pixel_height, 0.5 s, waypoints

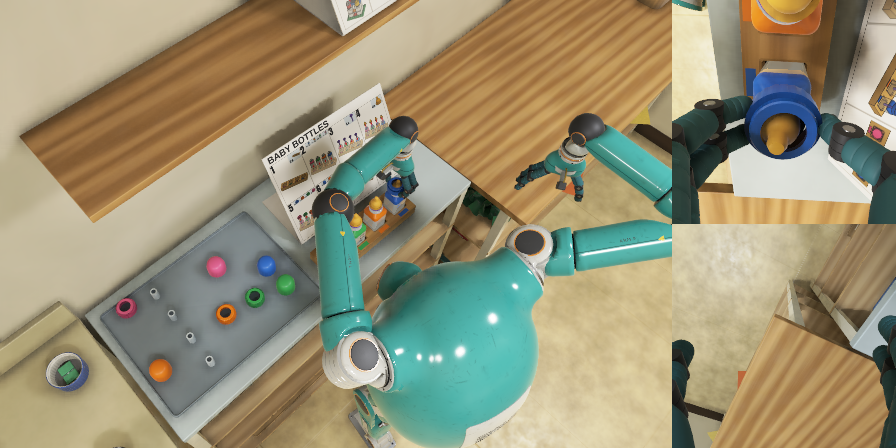R 554 1172 770, 0 100 0, -95 0 30, 126, tips 0 -75 146, 12 74 147, -12 74 147. L 191 1312 873, 4 100 -2, -68 4 74, 43, tips 0 31 145, 12 -29 146, -12 -29 146. Base. Camera 1453, 1 87 49, 100 -2 0

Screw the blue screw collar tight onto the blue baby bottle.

R548188281500500500500 L396182149500500501486t500473491i500521495m500522495
